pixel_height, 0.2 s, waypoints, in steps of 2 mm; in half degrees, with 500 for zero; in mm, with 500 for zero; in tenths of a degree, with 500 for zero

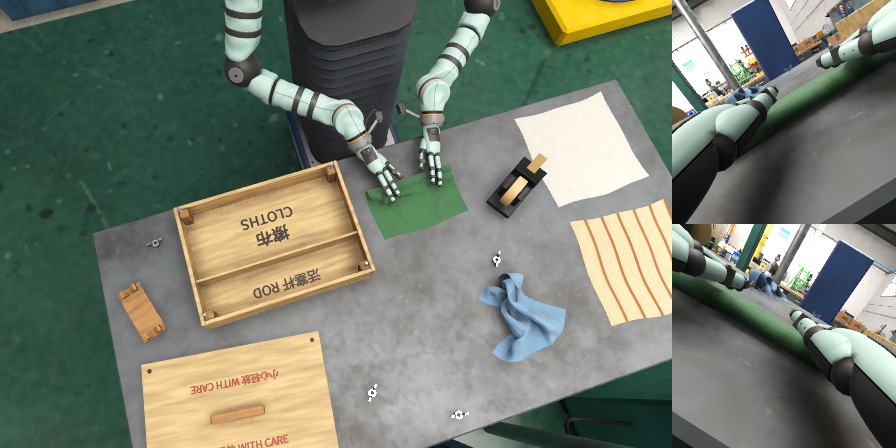R 149 1261 537, 42 87 -25, 28 -39 -88, 25, tips 47 88 62, 23 121 81, 4 129 86. L 244 1261 573, -21 87 -45, -30 38 87, 25, tips 46 -87 62, 22 -120 82, 4 -129 86. Base. Camera 2091, 1 95 31, 100 -1 0

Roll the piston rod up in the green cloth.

R385176416496500496499t500500500i500500500m500500500 L419163416495500499499t500500501i501500500m500500500 B500500500
